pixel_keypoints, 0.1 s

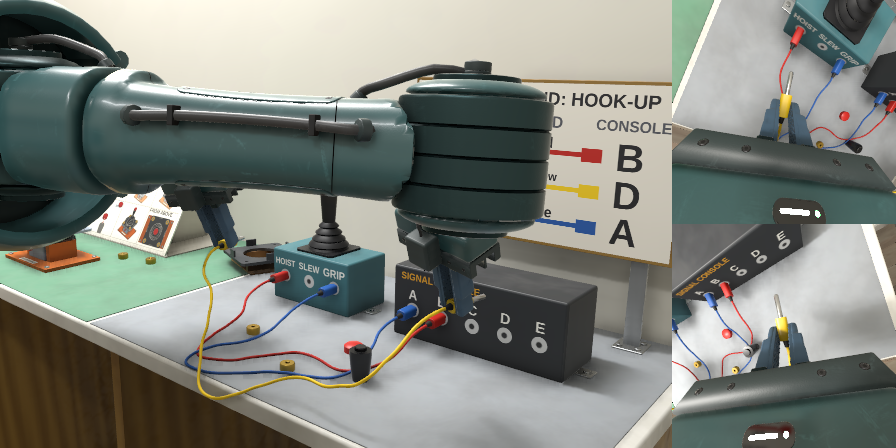R 139 88 815, 21 81 55, 61 33 -72, 14. L -170 22 1074, 28 84 47, 89 -4 -45, 14. Base. Camera 406, 0 -97 -23

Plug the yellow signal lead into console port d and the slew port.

R621526539619634536637648545 L383452523420550516408550516
